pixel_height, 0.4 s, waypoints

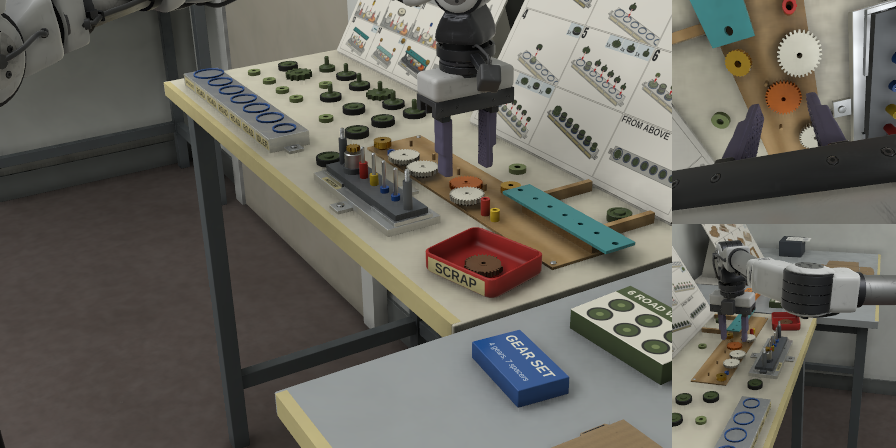R 137 469 1144, 0 100 0, -91 0 -42, 48. Camera 508, -2 43 90, 100 6 0

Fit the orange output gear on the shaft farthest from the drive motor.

R465175018500506500500
